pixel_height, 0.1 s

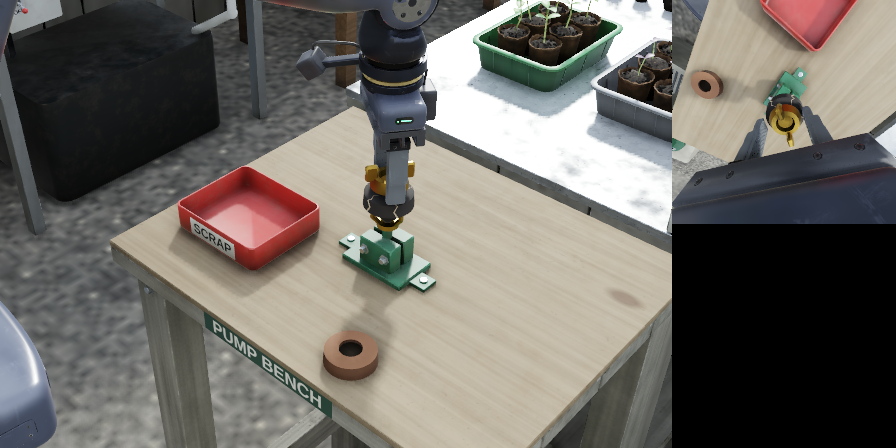R 59 585 853, 1 100 1, -17 -1 99, 52. Camera 711, 0 61 80, 100 0 0

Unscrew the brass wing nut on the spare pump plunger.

R389176126500498500510
